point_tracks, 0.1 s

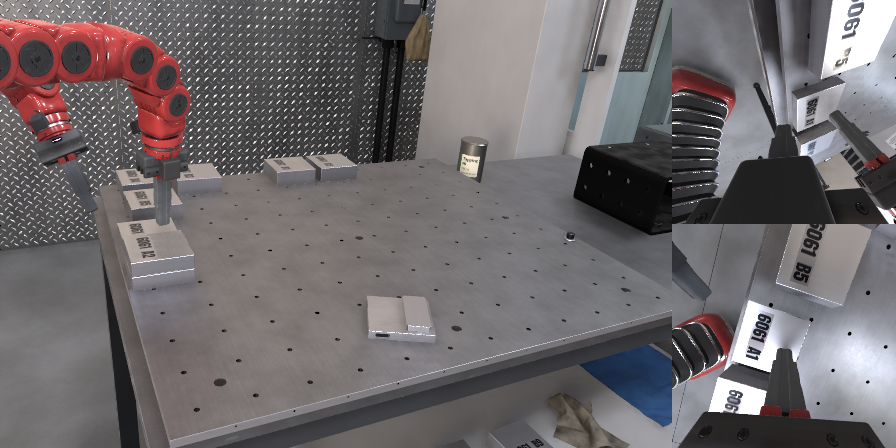R -324 -12 1114, -14 85 50, 77 -22 59, 0. L -453 -34 1098, 42 91 5, 87 -42 25, 0. Camera 525, 7 -91 -41
0: (161.3, 158.4, 1.054)
1: (156.6, 217.8, 1.109)
2: (166.7, 215.5, 1.120)
10: (60.1, 145.0, 1.092)
11: (94.3, 202.2, 1.100)
12: (83.8, 206.7, 1.095)

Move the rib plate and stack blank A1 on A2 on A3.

0: (186.7, 159.6, 1.066)
1: (176.5, 214.6, 1.128)
2: (187.6, 213.5, 1.138)
10: (69.2, 156.2, 1.081)
11: (103.7, 213.8, 1.090)
12: (93.1, 218.4, 1.085)
